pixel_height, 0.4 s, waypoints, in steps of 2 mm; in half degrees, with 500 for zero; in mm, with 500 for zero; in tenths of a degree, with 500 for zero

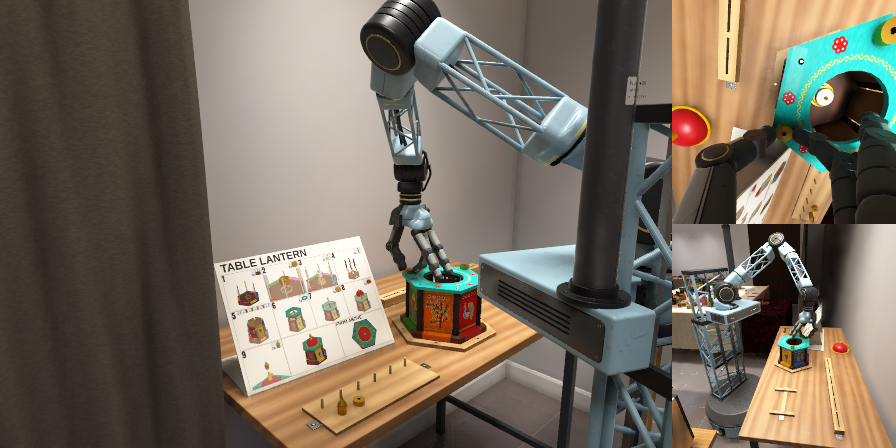R 199 397 1272, 0 100 0, 76 0 -65, 20, tips 0 -22 175, 30 105 172, 0 21 178, -30 107 171. Base. Camera 1377, 0 21 98, 100 2 0

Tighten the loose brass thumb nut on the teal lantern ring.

R408263491500413500508t500494500i500502499m500504500r500500501 B500500500
